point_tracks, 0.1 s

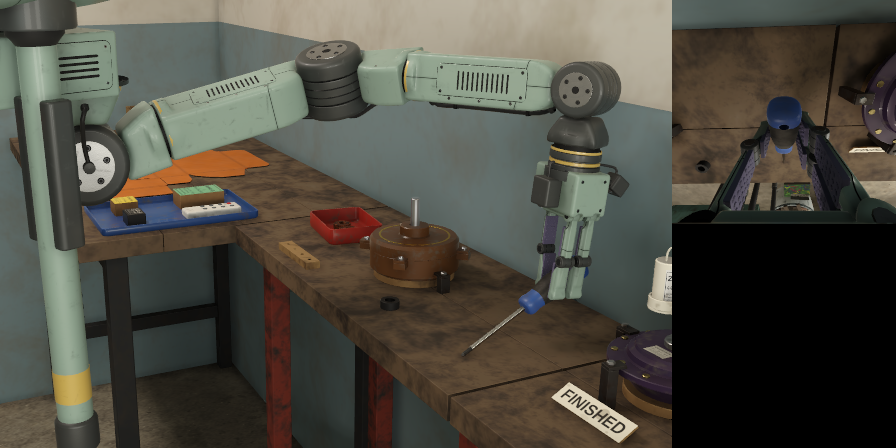R 284 72 1161, -9 96 25, 40 26 -88, 31. Base. Camera 1282, 0 -96 -28
0: (569.0, 188.0, 1.131)
1: (542.7, 272.3, 1.184)
2: (566.8, 284.9, 1.139)
base: (0.000, 0.000, 0.000)

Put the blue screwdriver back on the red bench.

0: (571.2, 210.6, 1.142)
1: (551.0, 294.1, 1.193)
2: (570.8, 304.8, 1.156)
